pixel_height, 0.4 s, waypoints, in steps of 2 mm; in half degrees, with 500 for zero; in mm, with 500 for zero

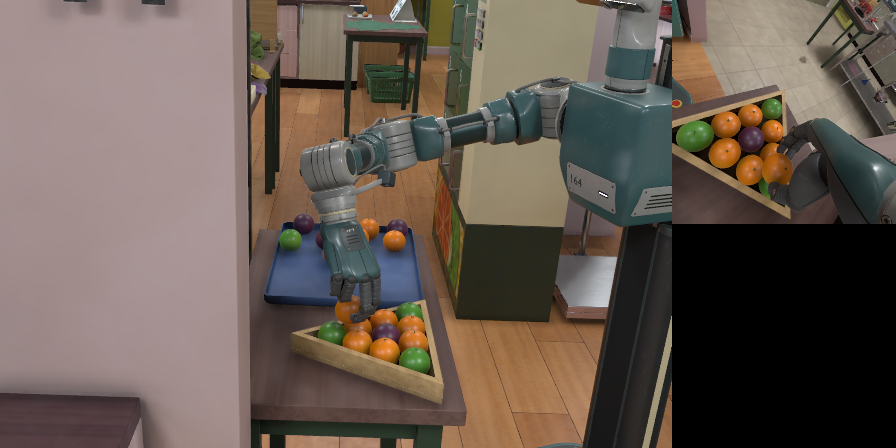R 45 561 1060, -10 98 19, 49 21 -85, 38, tips 14 18 124, 23 71 125, 6 71 125, -11 43 56, -22 41 51. Camera 1419, 1 37 93, 100 -3 0

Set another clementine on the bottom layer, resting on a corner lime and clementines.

R351309423500500500485t500511498i500495499m500493498r500500500l500500500
